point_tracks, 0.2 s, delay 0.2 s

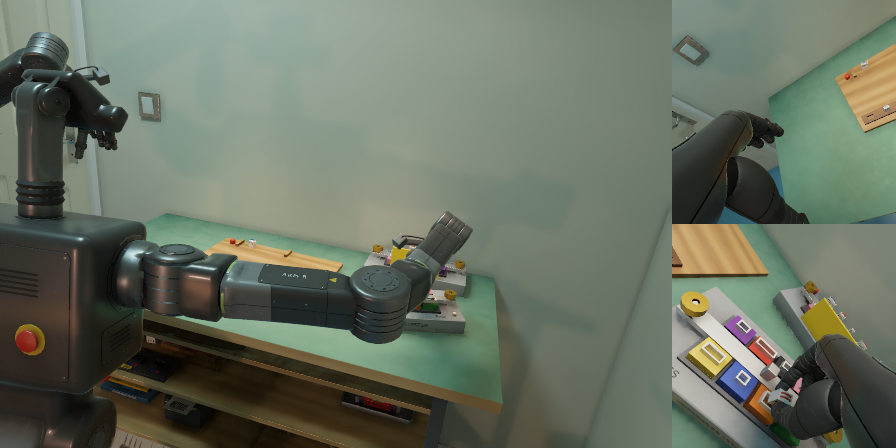R 189 159 1099, -7 93 37, -19 -38 91, 1, tips 12 35 124, 16 58 125, 7 44 65, -10 42 58, -22 41 53. L -549 -171 1031, -9 94 34, -14 32 -94, 96, tips 15 12 123, 21 -106 124, 4 -106 125, -13 -107 122, -28 -104 102. Base. Camera 598, 9 -94 -34
0: (419.4, 243.4, 1.055)
1: (414.0, 290.3, 1.090)
2: (411.1, 286.0, 1.109)
3: (0.012, 0.035, 0.124)
4: (0.016, 0.058, 0.125)
5: (0.007, 0.044, 0.065)
6: (-0.010, 0.042, 0.058)
7: (-0.022, 0.041, 0.053)
10: (90.6, 94.0, 0.990)
11: (78.4, 152.7, 0.977)
12: (110.7, 144.2, 1.085)
13: (0.015, 0.012, 0.123)
14: (0.021, -0.106, 0.124)
15: (0.004, -0.106, 0.125)
16: (-0.013, -0.107, 0.122)
17: (-0.028, -0.104, 0.102)
base: (0.000, 0.000, 0.000)

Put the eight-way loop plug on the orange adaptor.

0: (419.6, 242.9, 1.061)
1: (412.8, 290.3, 1.091)
2: (411.8, 286.4, 1.110)
3: (0.013, 0.040, 0.123)
4: (0.017, 0.052, 0.123)
7: (-0.021, 0.041, 0.052)
10: (90.7, 94.1, 0.991)
11: (78.5, 152.7, 0.977)
12: (110.8, 144.2, 1.085)
